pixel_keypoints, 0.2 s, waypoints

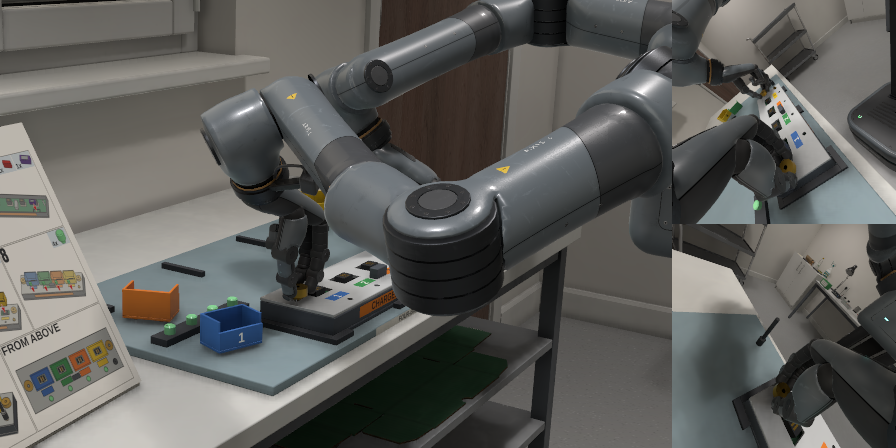R 101 13 1569, -3 96 26, 100 3 2, 18, tips 16 30 123, 25 64 124, 6 65 124, -14 43 56. L -46 70 1326, -4 96 26, -49 21 -85, 17, tips 17 -30 124, 25 -64 125, 6 -63 125, -14 -43 56. Base. Camera 476, 4 -97 -26

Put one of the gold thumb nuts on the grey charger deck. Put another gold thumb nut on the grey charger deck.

R575384502565506507576512495t501509498i500494498m500494498r500499501 L463439501451586510470586489t501487496i499508498m500506497r500501500
